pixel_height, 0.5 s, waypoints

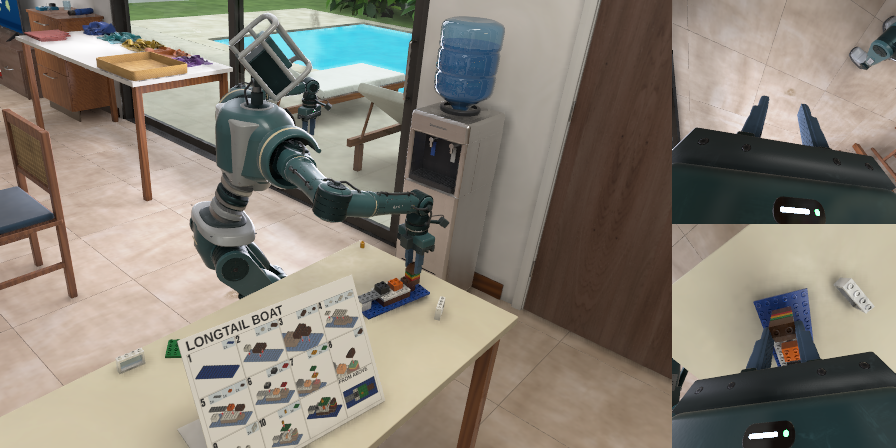R 277 872 1442, 5 100 3, 54 0 -84, 30. L -72 811 2405, -1 100 0, -54 0 -84, 41. Base. Camera 967, 3 46 89, 100 -6 0

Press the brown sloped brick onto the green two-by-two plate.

R413265097500500500482 L307133156 B500500500
